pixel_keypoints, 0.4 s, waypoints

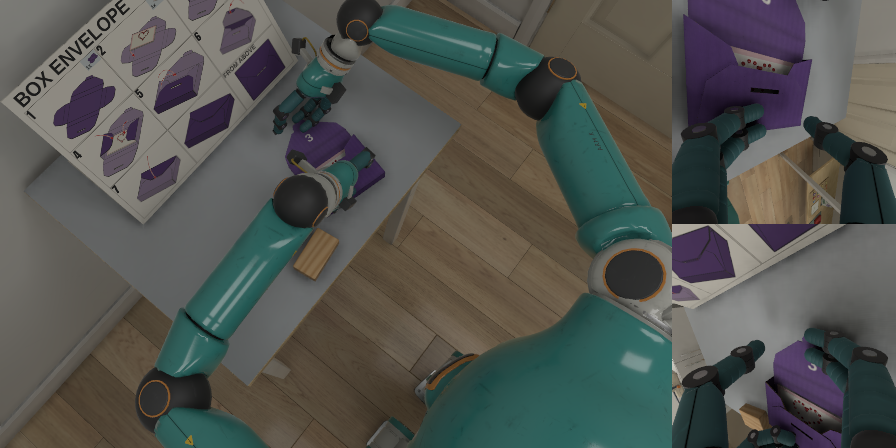R -80 -179 1010, -50 55 67, 62 -32 72, 40, tips 0 -29 146, 12 28 147, -12 29 147. L 32 -81 962, 34 -22 91, 60 -70 -39, 39, tips 0 29 145, 12 -28 147, -12 -26 146. Base. Camera 1748, 0 -29 -96

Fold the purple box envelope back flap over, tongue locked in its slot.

R484273504440352502466343505t500500500i500501501m500499500 L493447508529407506505450509t500500500i500501500m500482502
